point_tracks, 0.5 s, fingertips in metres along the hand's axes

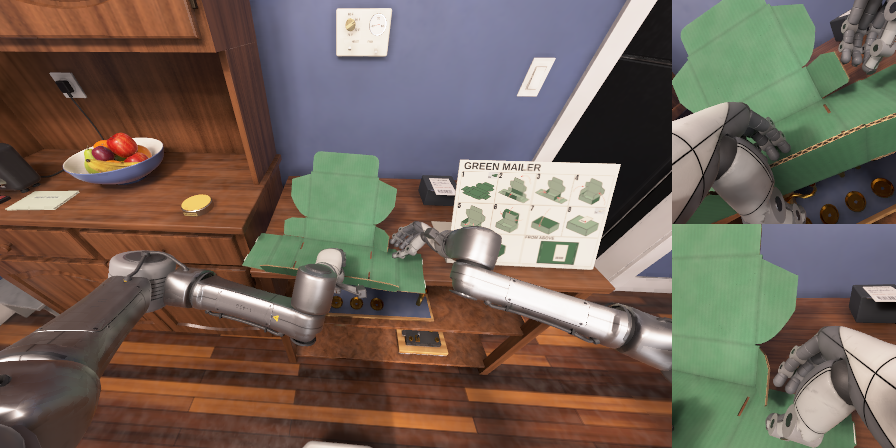R 175 69 686, -60 50 62, 19 -67 72, 31, tips 15 27 134, 25 74 135, 6 75 135, -11 75 131. L 11 148 670, 15 58 80, -4 81 -58, 62, tips 12 -12 134, 25 -90 136, 6 -89 134, -11 -90 131. Base. Camera 1366, 0 -75 -66
0: (430.3, 226.3, 0.611)
1: (395.2, 253.5, 0.668)
2: (395.3, 240.4, 0.705)
3 thumb: (0.015, 0.027, 0.134)
4 index: (0.025, 0.074, 0.135)
5 middle: (0.006, 0.075, 0.135)
6 ring: (-0.011, 0.075, 0.131)
10: (332.0, 255.3, 0.574)
11: (338.3, 289.2, 0.647)
12: (339.2, 262.1, 0.694)
13 thumb: (0.012, -0.012, 0.134)
14 index: (0.025, -0.090, 0.136)
15 middle: (0.006, -0.089, 0.134)
16 ring: (-0.011, -0.090, 0.131)
base: (0.000, 0.000, 0.000)

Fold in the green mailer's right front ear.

0: (450.4, 255.5, 0.534)
1: (408.3, 278.7, 0.604)
2: (408.3, 261.0, 0.635)
3 thumb: (0.015, 0.026, 0.135)
5 middle: (0.006, 0.074, 0.135)
10: (332.5, 257.7, 0.590)
11: (338.6, 293.4, 0.655)
12: (339.8, 265.6, 0.709)
13 thumb: (0.013, -0.012, 0.134)
15 middle: (0.008, -0.099, 0.139)
